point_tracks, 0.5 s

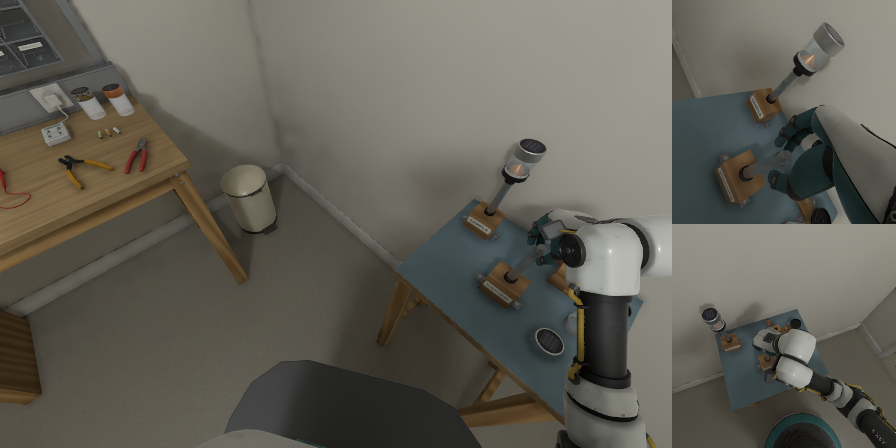R 407 52 550, 3 58 81, 23 -80 56, 28, tips 14 25 124, 24 69 125, 6 68 125, -10 41 65, -22 39 58. Base. Camera 1411, -2 -61 -79
0: (579.8, 212.6, 0.452)
1: (540.6, 259.7, 0.536)
2: (536.2, 239.2, 0.563)
3: (0.014, 0.025, 0.124)
4: (0.024, 0.069, 0.125)
5: (0.006, 0.068, 0.125)
6: (-0.010, 0.041, 0.065)
7: (-0.022, 0.039, 0.058)
base: (0.000, 0.000, 0.000)

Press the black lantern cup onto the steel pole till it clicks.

0: (613.3, 209.2, 0.435)
1: (570.6, 269.1, 0.506)
2: (559.1, 229.1, 0.558)
3: (0.015, 0.003, 0.124)
4: (0.024, 0.090, 0.125)
5: (0.006, 0.090, 0.125)
6: (-0.010, 0.040, 0.066)
7: (-0.021, 0.039, 0.060)
base: (0.000, 0.000, 0.001)
